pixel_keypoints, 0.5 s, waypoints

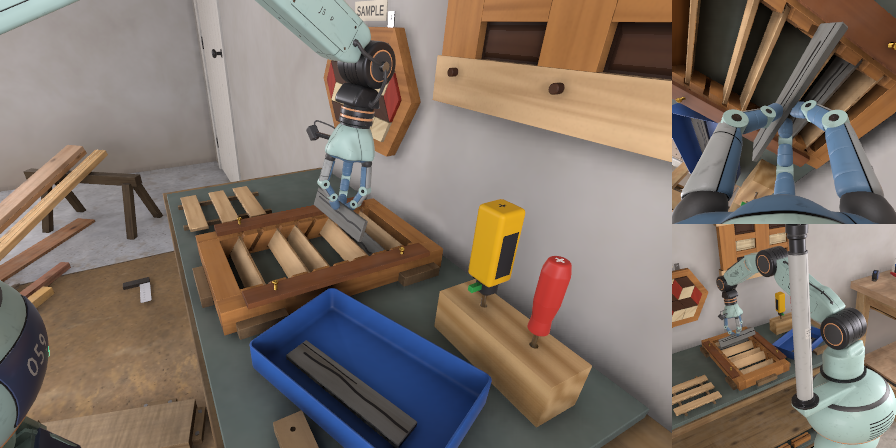R 10 -41 736, -16 91 39, 89 -4 46, 10, tips 0 -9 146, 12 9 147, -12 9 147. Base. Camera 1207, 0 -88 -47

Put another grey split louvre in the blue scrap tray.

R498436200488552236500547234t500515492i495488496m504488495
